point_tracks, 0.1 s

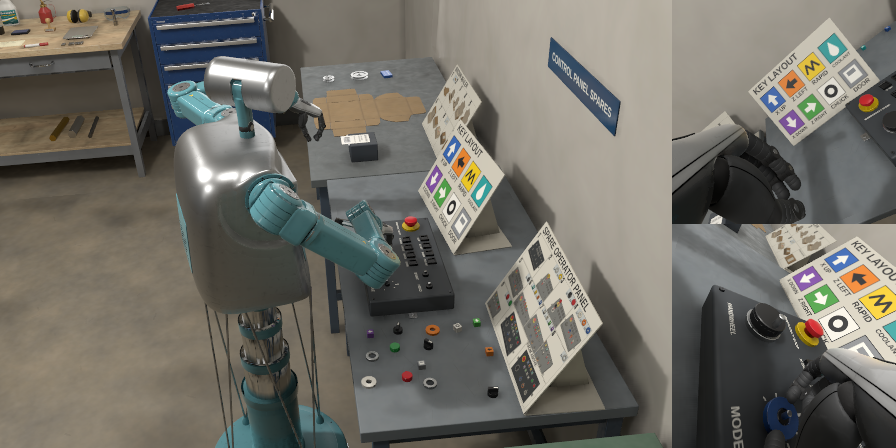R 138 93 2211, 5 85 52, 65 -42 63, 20, tips 17 22 107, 17 70 108, 6 45 63. L -75 -279 2329, 6 84 53, -95 22 -24, 8, tips 15 -35 125, 24 -58 125, 6 -59 126. Base. Camera 1304, -6 -85 -53
0: (379.5, 219.9, 2.149)
1: (376.3, 256.6, 2.199)
2: (384.3, 250.7, 2.224)
3: (0.017, 0.022, 0.107)
4: (0.017, 0.070, 0.108)
5: (0.006, 0.045, 0.063)
10: (308.6, 100.9, 2.266)
11: (307.4, 136.7, 2.326)
12: (315.8, 135.0, 2.333)
13: (0.015, -0.035, 0.125)
14: (0.024, -0.058, 0.125)
15: (0.006, -0.059, 0.126)
base: (0.000, 0.000, 0.000)

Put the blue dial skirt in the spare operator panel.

0: (379.8, 220.6, 2.150)
1: (378.1, 256.0, 2.205)
2: (383.0, 252.4, 2.220)
3: (0.017, 0.028, 0.105)
4: (0.018, 0.064, 0.106)
10: (308.7, 100.9, 2.266)
11: (307.4, 136.7, 2.326)
12: (316.0, 135.0, 2.333)
13: (0.015, -0.035, 0.124)
14: (0.024, -0.059, 0.126)
